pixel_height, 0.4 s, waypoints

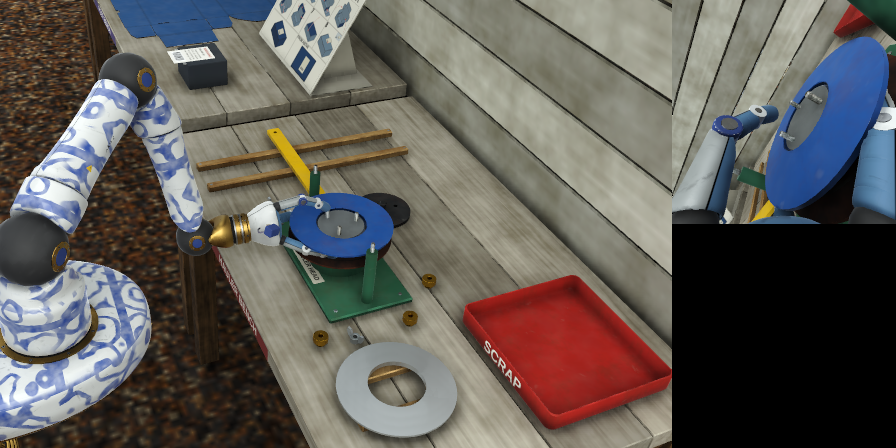R 29 935 1254, 96 -7 26, 7 100 2, 106, tips 0 -15 148, 73 42 146, -73 42 146. Base. Camera 1063, 4 61 79, 100 -6 0

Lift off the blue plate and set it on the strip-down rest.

R323213130500500500504t500544449i497498501m502498501 B500500500
